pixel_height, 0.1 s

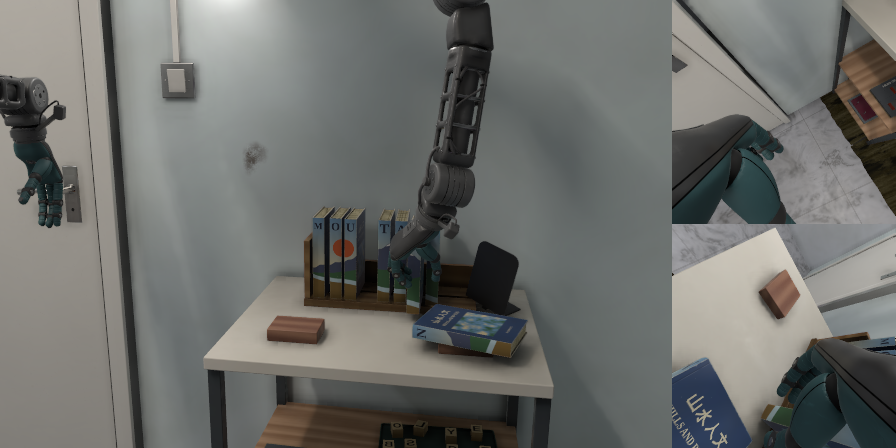R 166 391 1207, 35 86 38, -93 25 28, 40, tips 15 19 124, 21 74 125, 4 74 125, -13 75 122. L -583 261 1242, -1 83 -56, -9 -56 -83, 96, tips 15 12 123, 21 -106 124, 4 -106 125, -13 -107 122. Base. Camera 507, 0 23 97, 100 0 0

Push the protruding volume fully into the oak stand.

R422286101495509486501t500500500 L039209246t500500500r500500500 B500500500
